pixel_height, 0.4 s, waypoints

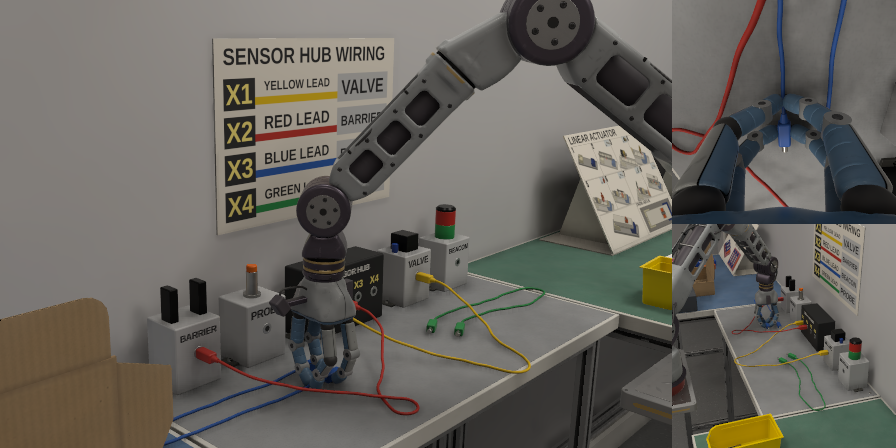R -14 496 1071, -1 100 -1, -68 0 74, 0, tips 19 -8 148, 18 7 148, -18 14 147, -18 -14 147. Camera 513, 0 24 97, 100 -1 0

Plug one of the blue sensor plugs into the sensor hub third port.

R321373017t500528483i500462474m500464479r500536479
